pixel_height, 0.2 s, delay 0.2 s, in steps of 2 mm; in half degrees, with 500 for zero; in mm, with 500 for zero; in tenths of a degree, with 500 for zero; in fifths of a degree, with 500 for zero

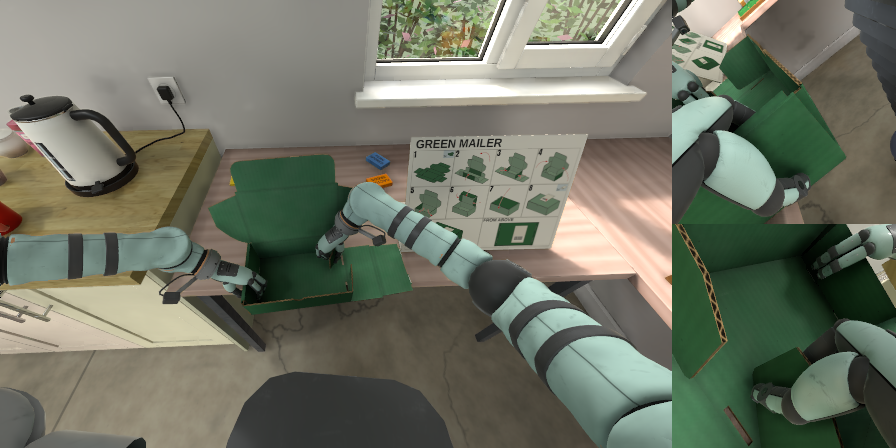R -14 565 342, 4 100 6, -94 6 -35, 0, tips 22 33 104, 16 41 105, 4 42 103. L -204 562 238, 14 98 -14, -99 13 -11, 14, tips 13 -28 102, 18 -55 105, 3 -53 103. Base. Head 4 46. Camera 1407, 0 78 63, 100 1 0

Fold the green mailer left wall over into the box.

R332259414500500500500t492513496i500494496m500501500 L254293420498500512504t499504502i500502500m500498502 B500500500
